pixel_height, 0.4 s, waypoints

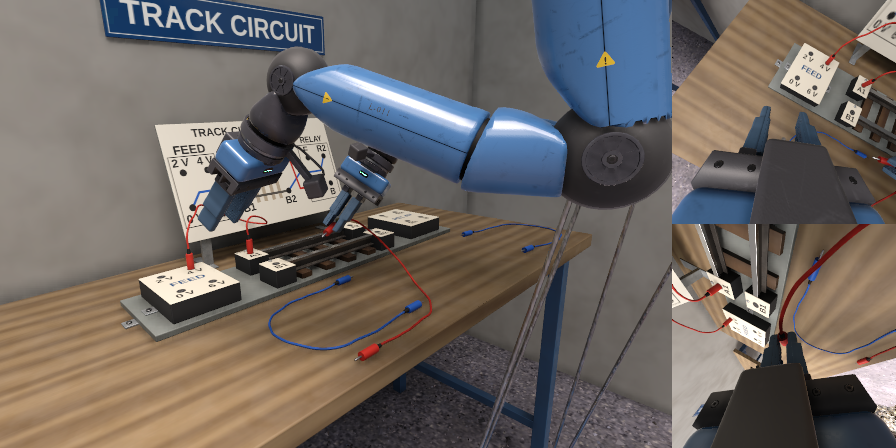R -10 202 769, -59 80 -12, 78 51 -37, 12. L -168 133 573, -57 76 30, 46 0 89, 38. Base. Camera 342, -1 26 97, 100 4 0

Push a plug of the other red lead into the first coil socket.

R364212135556479499488 L220214209 B500500500
